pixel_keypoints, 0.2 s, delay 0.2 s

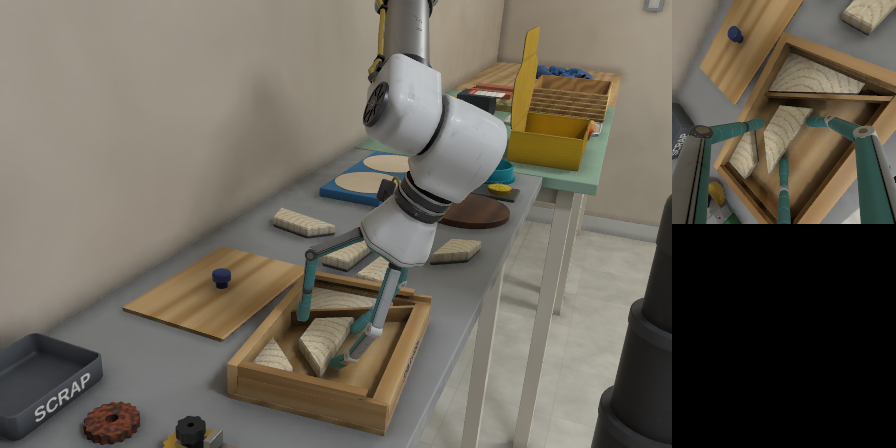R -4 134 812, -45 75 48, 83 55 -7, 74, tips 0 -41 200, 39 22 200, -39 23 200. Base. Camera 463, 4 -93 -37

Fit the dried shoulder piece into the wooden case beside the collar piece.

R525553505444616503503685507t500500500i501500500m500500500 B500500500
